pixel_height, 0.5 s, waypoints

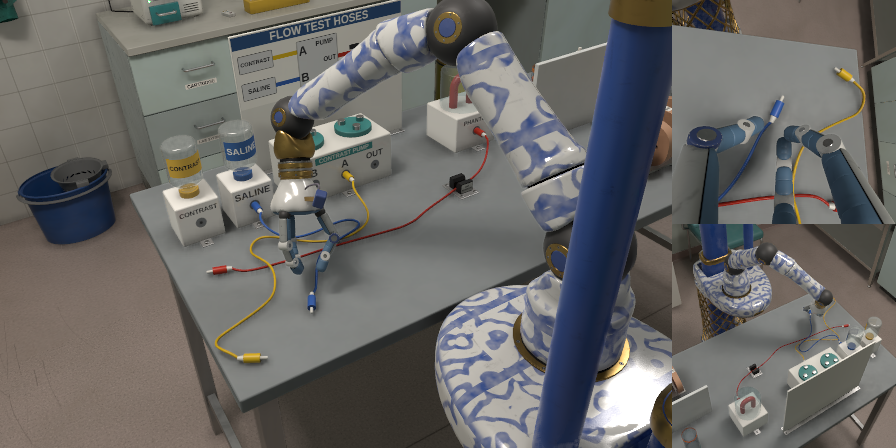R -103 658 834, 0 86 -50, -100 0 1, 18, tips 0 -34 146, 8 4 147, -7 4 147. Base. Camera 720, -4 57 82, 100 6 0

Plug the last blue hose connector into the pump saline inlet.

R302290026499496500499t500500500i499500500m500500500 B500500500
